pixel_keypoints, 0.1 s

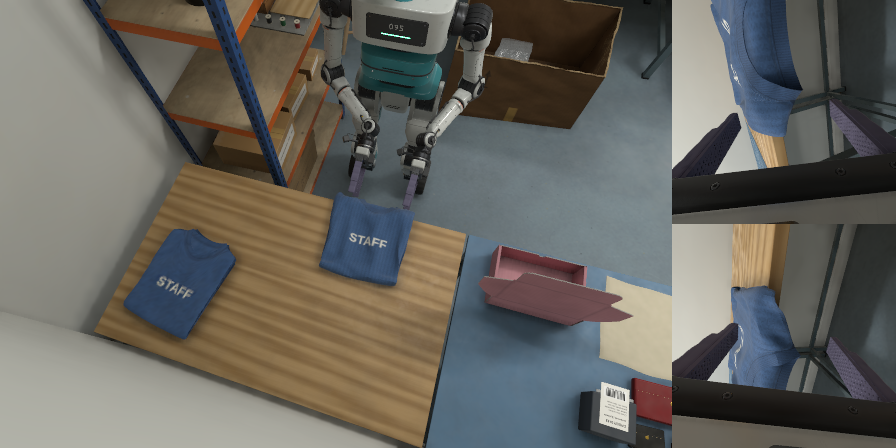R 71 -127 1601, -25 97 -1, 16 6 98, 124. L 271 -73 1562, -29 96 0, 19 6 98, 124. Base. Camera 1397, -6 -41 -91

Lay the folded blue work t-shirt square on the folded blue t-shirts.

R523407498514449498518456498 L581430496569476498568470498 B500500500
